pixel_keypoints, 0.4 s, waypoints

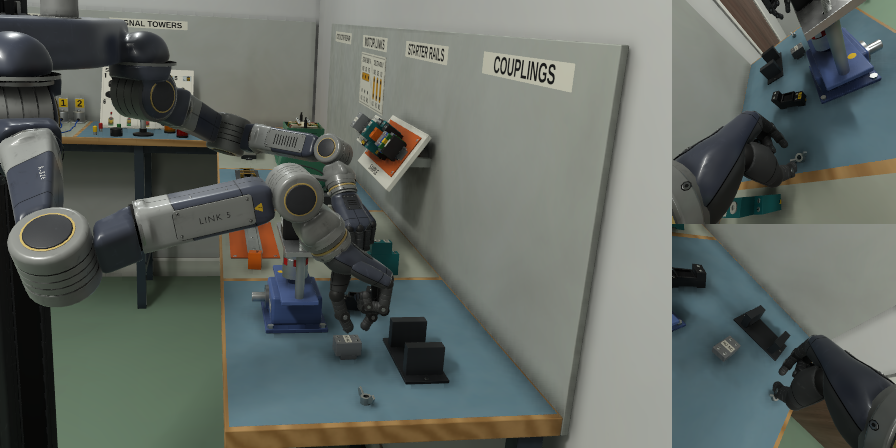R 32 146 1064, -6 96 28, 93 -6 37, 4, tips 16 32 123, 16 59 124, 7 43 73, -10 40 65, -21 39 59. L 20 75 1505, -5 96 27, -44 -27 86, 14, tips 15 -26 124, 15 -67 125, 6 -44 74, -10 -40 66, -22 -39 59. Base. Camera 529, 5 -96 -27

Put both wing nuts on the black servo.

R537596472520715470542710475t499494502i498508502m500500502r500500501l500500501 L512469500t500500500i499500500m500500500r500500499l500500500 B500500500
